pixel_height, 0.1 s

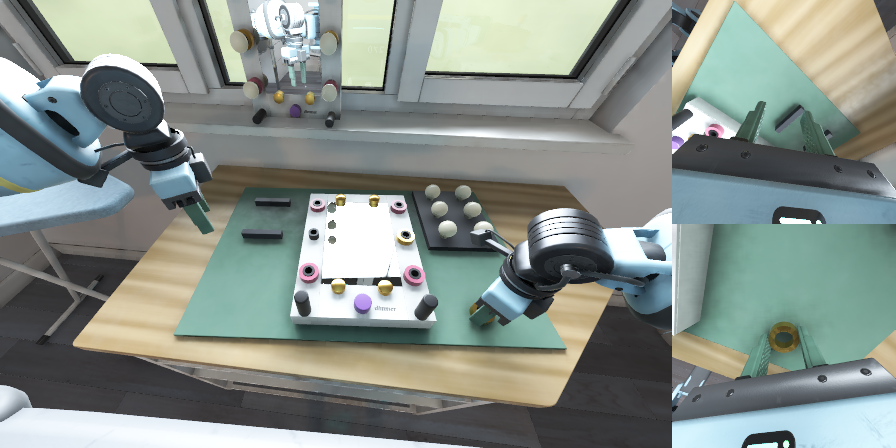R 285 432 167, 0 100 -1, 79 0 62, 38. L -248 301 294, 1 100 0, -47 0 88, 50. Base. Camera 455, 0 74 67, 100 0 0

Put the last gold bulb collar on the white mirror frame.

R486307038500500500494 L203216155 B500500500
